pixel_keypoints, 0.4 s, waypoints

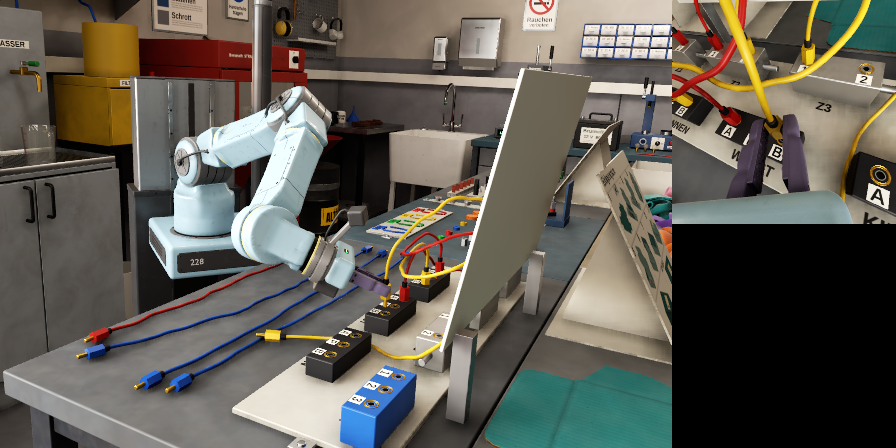R 69 97 916, 90 43 10, -1 23 -97, 15. Camera 393, 4 -97 -24

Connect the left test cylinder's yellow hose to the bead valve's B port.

R475550502544597495546605511
